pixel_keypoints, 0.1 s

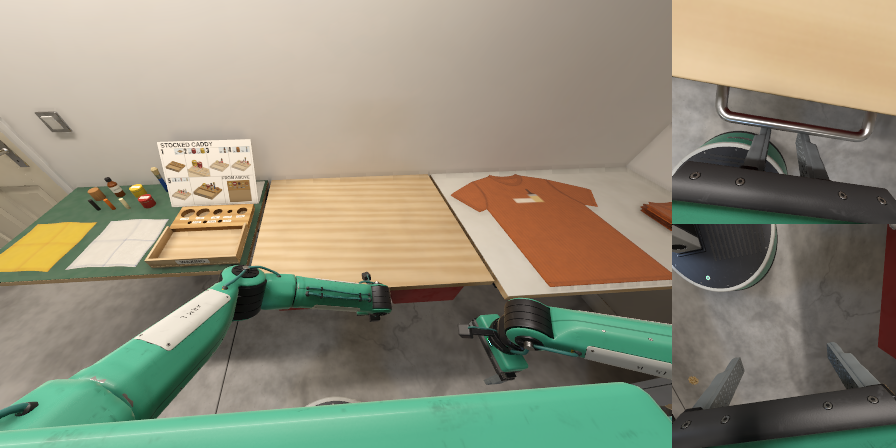R 367 337 576, 0 71 71, -8 -71 70, 100. L 122 322 827, 0 50 86, 100 -6 3, 30. Base. Camera 879, 0 -70 -71

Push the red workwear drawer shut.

R665670501 L537616505538625505525626505 B500500500
